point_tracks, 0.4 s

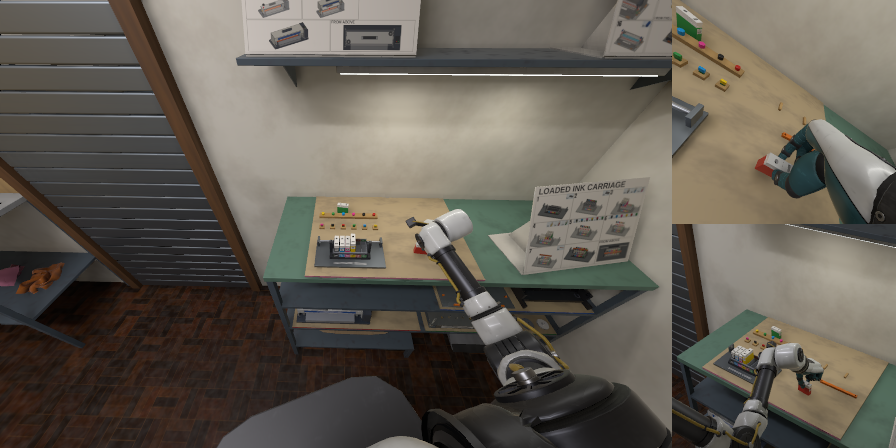R 313 72 797, 0 72 69, 20 -68 71, 4, tips 15 31 124, 17 57 125, 7 44 65, -10 41 58, -22 41 52. Base. Camera 665, 0 -72 -69
0: (433.3, 218.3, 0.714)
1: (423.1, 245.6, 0.788)
2: (422.6, 240.6, 0.805)
3: (0.015, 0.031, 0.124)
4: (0.017, 0.057, 0.125)
5: (0.007, 0.044, 0.065)
6: (-0.010, 0.041, 0.058)
7: (-0.022, 0.041, 0.052)
base: (0.000, 0.000, 0.000)

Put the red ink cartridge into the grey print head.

0: (433.2, 219.0, 0.716)
1: (423.2, 245.8, 0.792)
2: (422.7, 241.6, 0.806)
3: (0.017, 0.047, 0.119)
4: (0.019, 0.043, 0.120)
5: (0.007, 0.045, 0.063)
6: (-0.010, 0.041, 0.057)
7: (-0.021, 0.041, 0.052)
